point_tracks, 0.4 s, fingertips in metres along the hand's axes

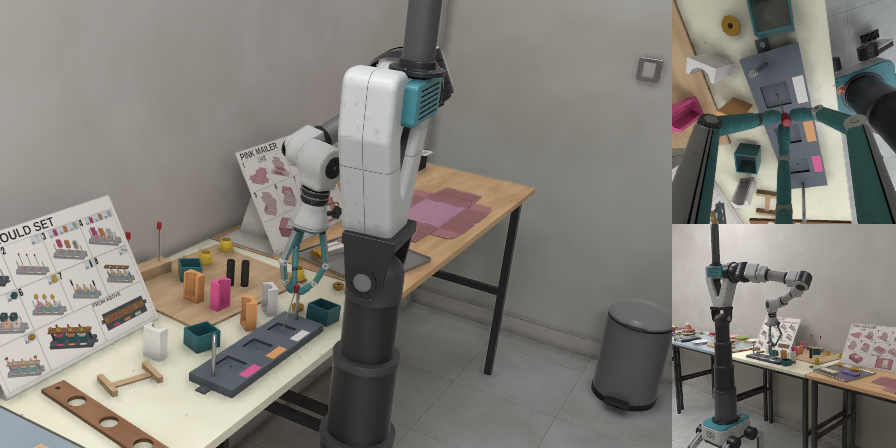R -89 139 1813, -21 92 34, 26 39 -88, 10, tips 0 -11 199, 12 7 199, -8 5 199. Base. Camera 1705, 9 -93 -35
0: (305.0, 236.4, 1.772)
1: (292.7, 283.4, 1.826)
2: (295.6, 289.6, 1.800)
3 thumb: (0.000, -0.011, 0.199)
4 index: (0.012, 0.007, 0.199)
5 middle: (-0.008, 0.005, 0.199)
base: (0.000, 0.000, 0.000)

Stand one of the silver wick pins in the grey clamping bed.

0: (301.1, 223.8, 1.772)
1: (288.3, 269.7, 1.832)
2: (292.5, 278.6, 1.793)
3 thumb: (0.000, -0.019, 0.199)
4 index: (0.017, 0.010, 0.199)
5 middle: (-0.016, 0.009, 0.199)
